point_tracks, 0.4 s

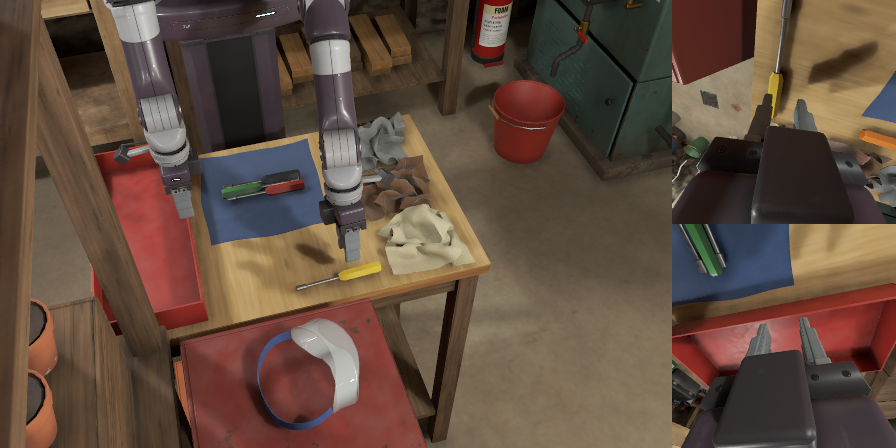R -296 -42 1357, 3 67 74, 25 71 -65, 43. L 25 46 1335, 8 79 61, -29 -56 77, 33. Base. Camera 1874, -3 -68 -74
0: (171.0, 155.7, 1.268)
1: (181.6, 190.4, 1.378)
2: (185.2, 212.7, 1.337)
10: (343.5, 196.1, 1.263)
11: (343.9, 239.1, 1.356)
12: (352.3, 255.4, 1.315)
base: (0.000, 0.000, 0.000)

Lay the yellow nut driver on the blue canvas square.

0: (170.9, 155.6, 1.268)
1: (181.6, 190.3, 1.378)
2: (185.1, 212.5, 1.337)
10: (346.3, 202.4, 1.259)
11: (346.9, 246.4, 1.350)
12: (355.5, 262.3, 1.308)
